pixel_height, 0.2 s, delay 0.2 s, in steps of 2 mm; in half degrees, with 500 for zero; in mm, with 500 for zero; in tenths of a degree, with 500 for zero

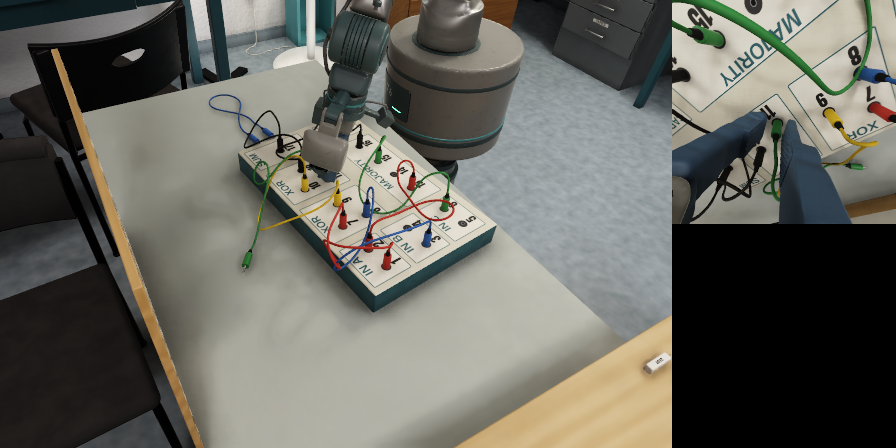R 1 572 722, -17 99 1, -27 -3 -96, 23. Base. Camera 1402, 2 70 72, 100 -3 0

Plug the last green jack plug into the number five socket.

R327138454486509494506 B500500500
